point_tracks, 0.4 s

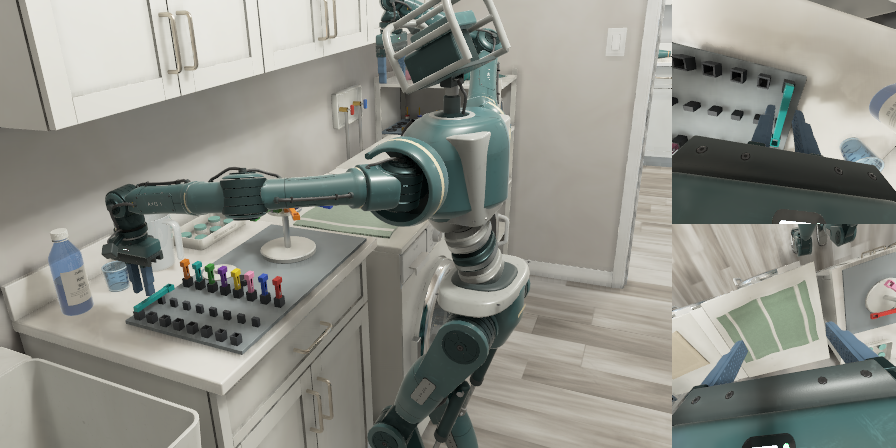R 165 -432 1742, 6 93 37, -53 35 -77, 110. L -430 144 1332, 7 92 39, -89 -12 44, 26. Base. Camera 680, -6 -93 -37
0: (390.6, 32.2, 1.697)
1: (401.5, 71.8, 1.792)
2: (381.1, 78.7, 1.691)
10: (132.1, 238.5, 1.286)
11: (135.2, 285.5, 1.343)
12: (150.4, 289.0, 1.322)
base: (0.000, 0.000, 0.000)

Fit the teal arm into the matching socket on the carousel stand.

0: (390.5, 32.3, 1.697)
1: (401.4, 71.8, 1.792)
2: (381.1, 78.7, 1.692)
10: (132.5, 240.1, 1.289)
11: (135.4, 287.0, 1.345)
12: (150.6, 290.6, 1.325)
